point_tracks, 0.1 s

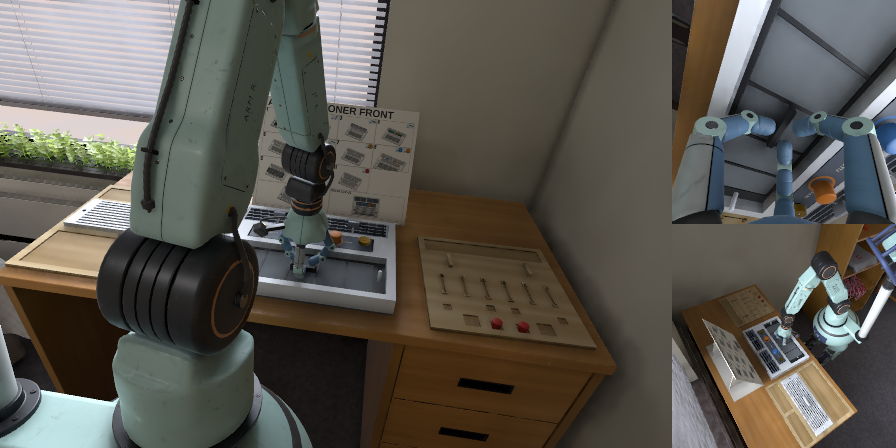R -69 90 832, -9 81 58, 13 -57 81, 22, tips 0 -19 133, 16 10 132, -16 10 132. Base. Camera 562, 7 -84 -54
0: (304.9, 219.2, 0.762)
1: (300.4, 271.8, 0.815)
2: (304.4, 258.9, 0.849)
3: (0.000, -0.019, 0.133)
4: (0.016, 0.010, 0.132)
5: (-0.016, 0.010, 0.132)
base: (0.000, 0.000, 0.000)

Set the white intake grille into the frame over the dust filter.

0: (302.1, 206.3, 0.748)
1: (297.8, 260.7, 0.800)
2: (302.0, 247.9, 0.835)
5: (-0.017, 0.011, 0.132)
